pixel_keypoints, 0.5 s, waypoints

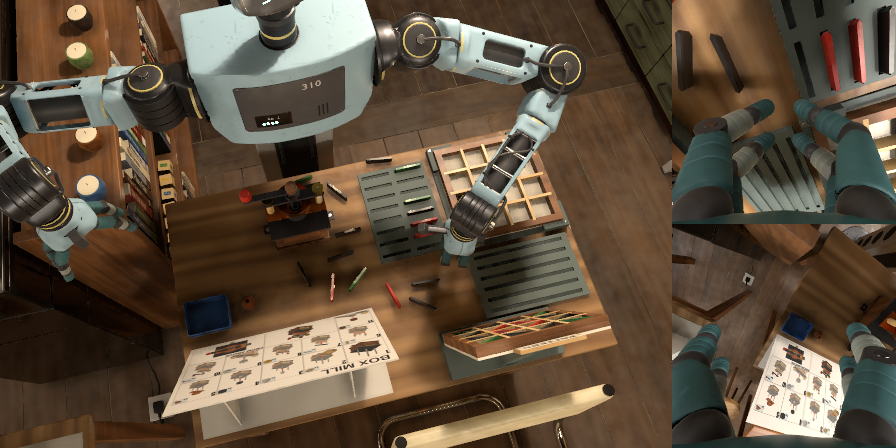R -421 33 939, 2 36 93, 73 -64 23, 112, tips 19 -66 131, 19 66 131, -19 66 131, -19 -66 131. L 263 58 1224, 2 35 94, 13 -93 35, 17, tips 19 16 131, 19 -17 131, -19 -16 131, -19 17 131. Base. Camera 1232, -2 -36 -93

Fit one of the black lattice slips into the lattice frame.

R224489500227564500289491500r500500500 L598554502589566501592589501t500500499i500500500m500499500r500500500 B500500500
